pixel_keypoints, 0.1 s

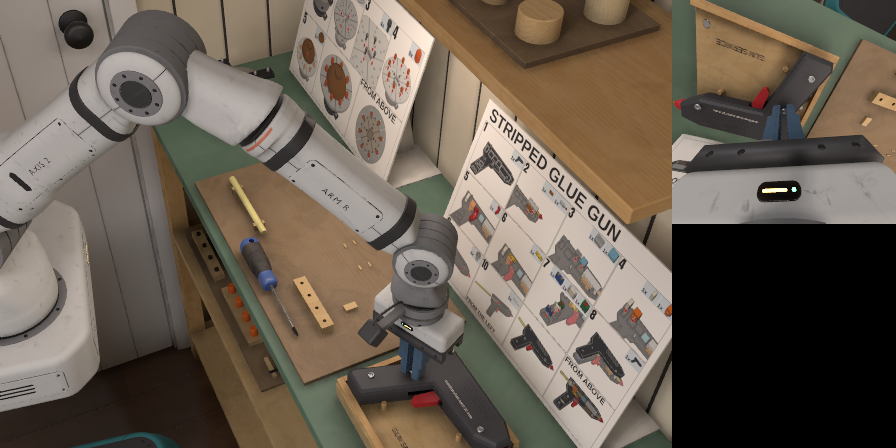R 104 192 1184, 0 72 69, -76 -45 47, 8. Base. Camera 1035, 0 -72 -69

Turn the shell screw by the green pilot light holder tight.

R582623499579718499573701500
